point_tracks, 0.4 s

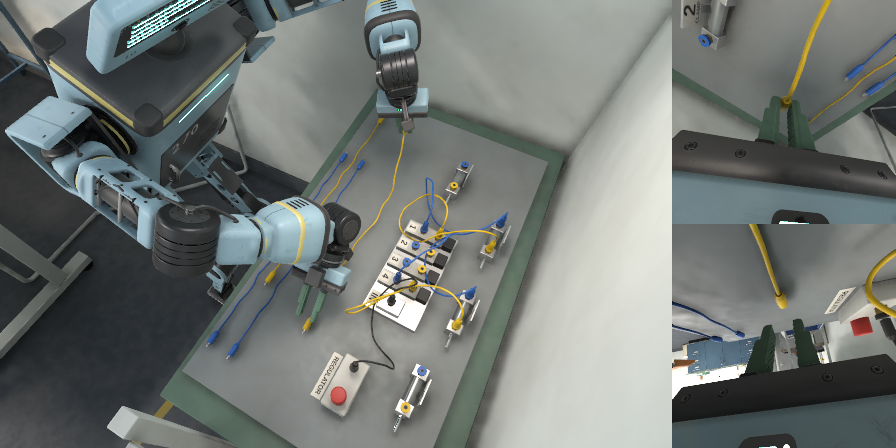R -61 190 908, -32 92 22, 90 37 -24, 23. L 170 -237 1040, 21 35 91, -97 -5 24, 11. Base. Camera 939, -1 -52 -86
0: (323.8, 261.2, 0.881)
1: (297.6, 307.5, 0.913)
2: (315.3, 316.0, 0.903)
10: (401.0, 95.8, 0.931)
11: (398.2, 126.5, 1.044)
12: (410.8, 126.4, 1.036)
base: (0.000, 0.000, 0.000)

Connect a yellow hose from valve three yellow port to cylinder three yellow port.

0: (324.8, 269.5, 0.907)
1: (299.3, 314.3, 0.939)
2: (316.6, 322.6, 0.928)
10: (401.0, 95.8, 0.930)
11: (400.3, 126.5, 1.042)
12: (408.7, 126.4, 1.037)
